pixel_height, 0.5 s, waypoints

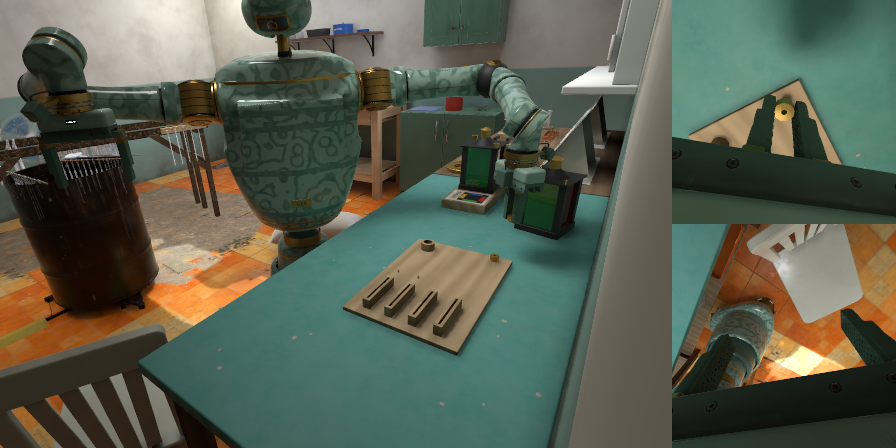R -465 184 687, 0 100 0, -98 0 -17, 110. L 388 361 804, 0 100 0, 21 0 -98, 19. Base. Camera 477, -2 41 91, 100 6 0

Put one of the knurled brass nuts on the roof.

R095177293 L553178178501475499481 B500500500
